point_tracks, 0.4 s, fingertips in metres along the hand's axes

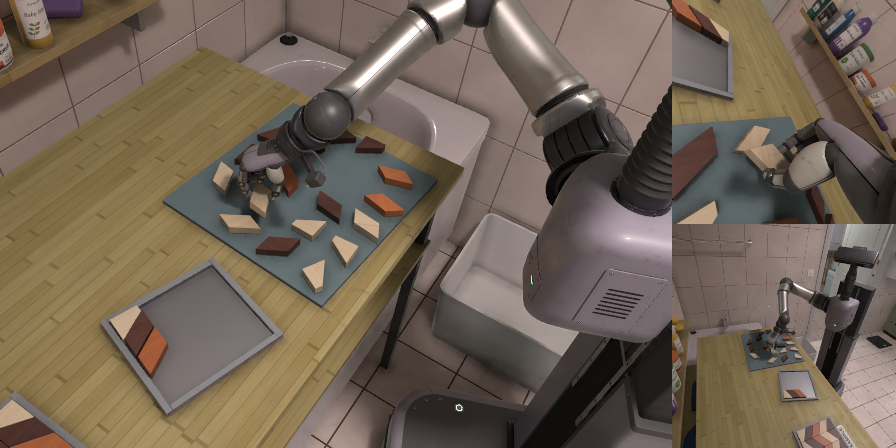R -129 -50 1038, -11 65 75, -99 -15 -1, 14, tips 13 19 105, 13 56 106, 6 37 57, -9 34 51. Base. Camera 1618, 8 -66 -75
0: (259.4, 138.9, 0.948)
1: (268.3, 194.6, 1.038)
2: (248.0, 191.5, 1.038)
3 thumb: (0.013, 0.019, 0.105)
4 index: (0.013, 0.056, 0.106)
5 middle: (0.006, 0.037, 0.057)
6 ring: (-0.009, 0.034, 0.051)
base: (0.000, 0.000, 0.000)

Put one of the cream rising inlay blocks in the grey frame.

0: (235.9, 189.8, 0.871)
1: (236.0, 243.4, 0.962)
2: (223.1, 240.1, 0.961)
3 thumb: (0.014, 0.033, 0.102)
4 index: (0.014, 0.043, 0.103)
5 middle: (0.006, 0.038, 0.053)
6 ring: (-0.009, 0.035, 0.048)
